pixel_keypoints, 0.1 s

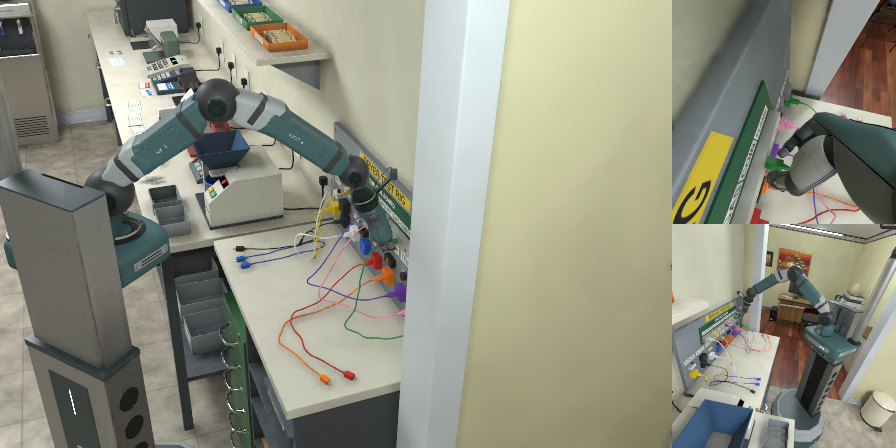R 141 38 1826, 32 30 90, 17 91 -37, 13, tips 15 28 124, 16 67 125, 6 44 71. Base. Camera 2007, 0 -87 -50

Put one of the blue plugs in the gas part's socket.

R532492492543507492545521493t500500500i500500500m500500502 B500500500
